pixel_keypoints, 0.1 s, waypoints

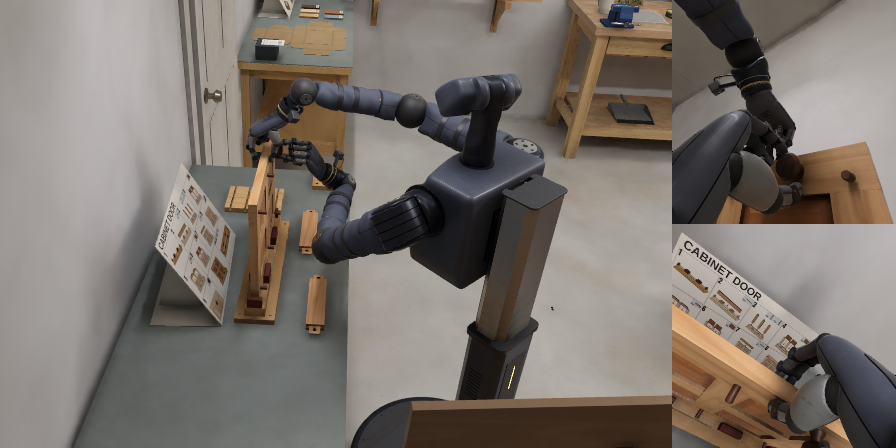R -199 -184 1859, -5 83 56, -100 -5 -1, 18, tips 15 29 124, 24 61 125, 6 61 125, -10 43 56, -22 41 51. L -157 -212 1930, -99 -12 -4, -11 57 81, 24, tips 15 -20 125, 15 -74 125, 7 -43 74, -10 -40 66, -21 -39 60. Base. Camera 1268, 5 -82 -56

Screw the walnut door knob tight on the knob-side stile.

R427341499431401500423399500t500512497i498495498m500495498r500499500l501500501 L486397500445394498445382502t500495500i500504501m500500500r500499499l500500500
